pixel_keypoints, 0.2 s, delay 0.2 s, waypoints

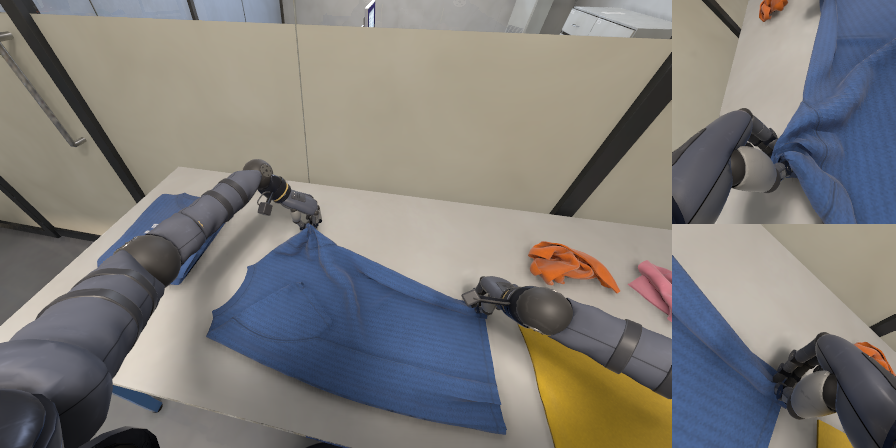R 341 203 650, 0 71 71, 20 -69 69, 0, tips 15 46 121, 21 58 126, 4 56 125, -12 51 122, -28 53 109. L -85 18 798, 0 71 71, -99 8 -8, 0, tips 14 -45 123, 16 -58 126, 3 -56 126, -13 -49 122, -28 -51 110. Base. Head 12 45. Camera 1457, 0 -71 -71

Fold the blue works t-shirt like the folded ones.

R663587485643634487642623487t504523488i499481492m500492496r500501500l500500500 L465467488465514489472513489t506473486i503520492m501510495r500499500l500500500 B500500500 E502500
